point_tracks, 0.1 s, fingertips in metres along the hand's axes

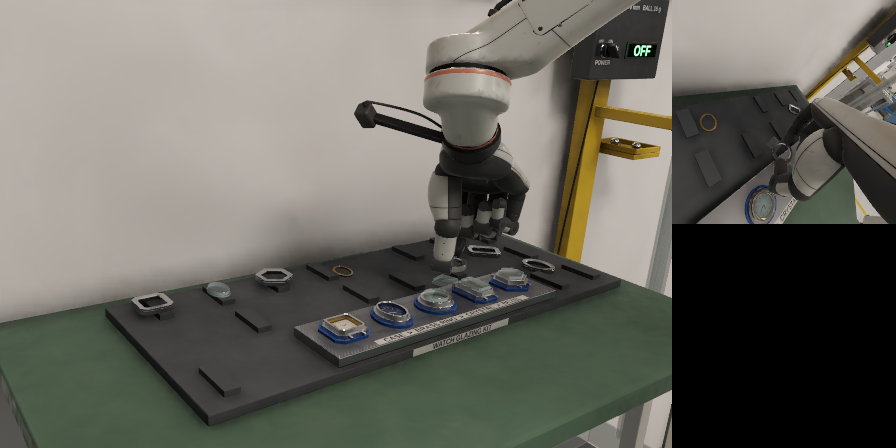R 152 54 915, -6 95 32, 40 -27 88, 20, tips 24 38 155, 24 95 157, 9 64 92, -14 60 82, -31 59 74. Base. Camera 370, 5 -95 -30
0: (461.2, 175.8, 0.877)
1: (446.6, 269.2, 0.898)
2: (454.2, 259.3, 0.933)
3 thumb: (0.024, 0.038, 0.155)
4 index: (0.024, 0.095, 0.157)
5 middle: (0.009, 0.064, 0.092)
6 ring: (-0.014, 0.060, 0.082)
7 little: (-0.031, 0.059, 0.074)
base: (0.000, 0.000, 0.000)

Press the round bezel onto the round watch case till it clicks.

0: (451.6, 186.4, 0.826)
1: (438.5, 283.4, 0.851)
2: (443.7, 276.8, 0.873)
3 thumb: (0.025, 0.053, 0.149)
4 index: (0.026, 0.080, 0.151)
5 middle: (0.009, 0.064, 0.091)
6 ring: (-0.014, 0.060, 0.081)
